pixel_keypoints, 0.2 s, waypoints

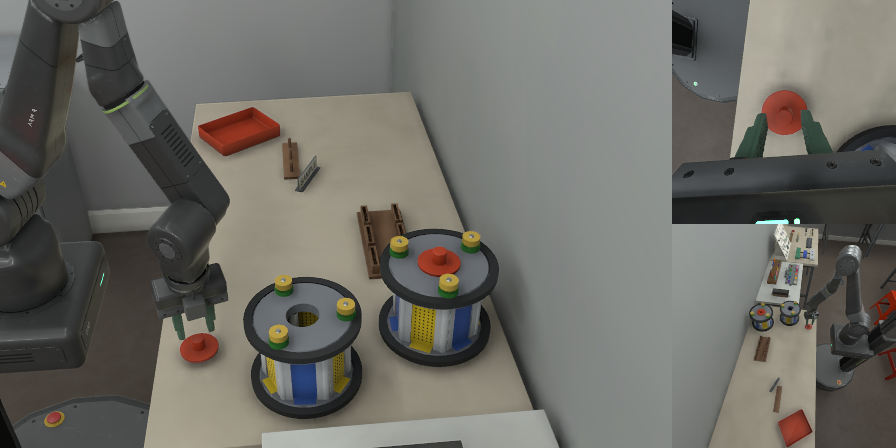R -234 172 1205, -4 70 71, 93 -24 29, 38. Base. Camera 903, -2 -81 -59

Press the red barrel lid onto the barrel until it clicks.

R354597509344671509378657509 B500500500
